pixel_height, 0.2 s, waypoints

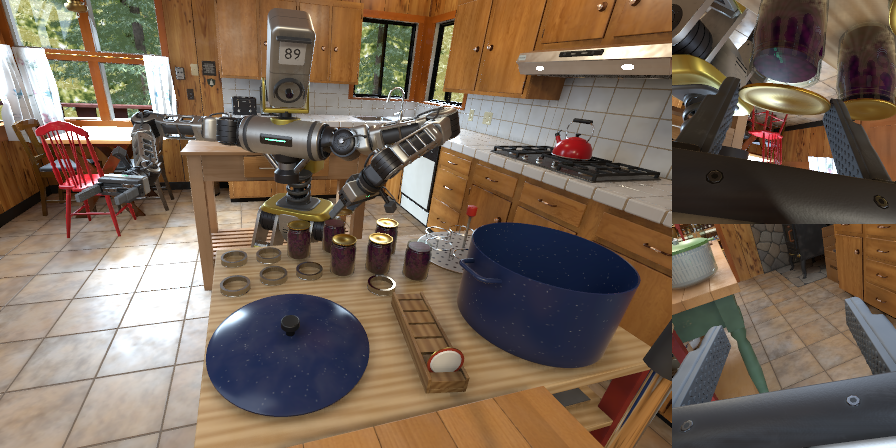R -572 303 773, -5 4 -100, -100 0 5, 88. L 37 342 868, -45 78 44, -71 -1 -71, 64. Base. Camera 482, 2 41 91, 100 -5 0

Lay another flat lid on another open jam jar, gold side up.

R100197179 L339218111506500506494 B500500500
